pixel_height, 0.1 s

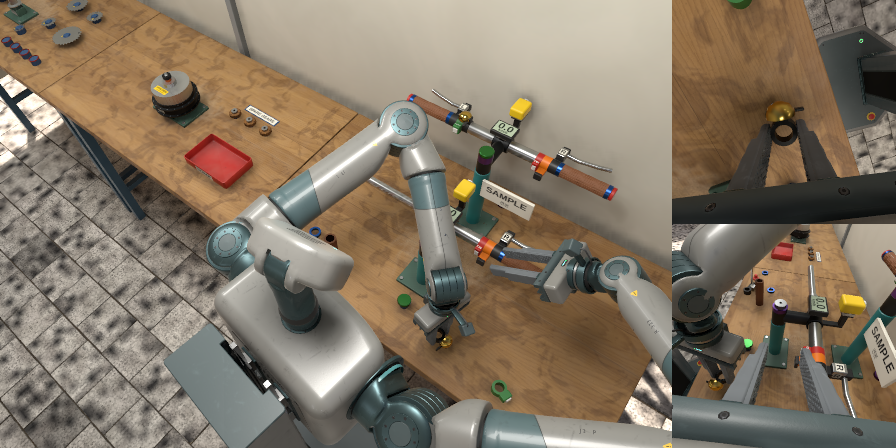R 271 1012 583, -63 58 53, 64 0 76, 44. L 136 1231 515, 0 100 0, -81 0 -59, 34. Base. Camera 1279, -8 82 57, 100 9 0

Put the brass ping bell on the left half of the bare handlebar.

R502261267 L430332049500477500490 B500500500
